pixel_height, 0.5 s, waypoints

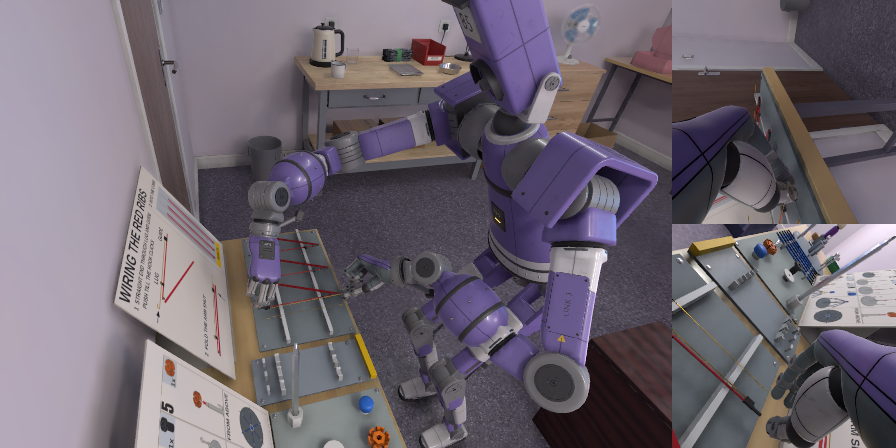R -128 655 596, -30 95 -9, 28 0 -96, 17, tips 15 30 124, 24 63 126, 6 62 125, -10 40 66. L 70 687 652, -73 63 -26, 34 0 -94, 0, tips 15 -40 125, 17 -52 126, 6 -43 71, -10 -40 63. Base. Camera 710, 4 60 80, 100 -7 0

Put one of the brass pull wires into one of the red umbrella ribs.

R263293055500505497499i500500499m500500500r500500500 L345292021t501497499i500500499m500500500r500500500
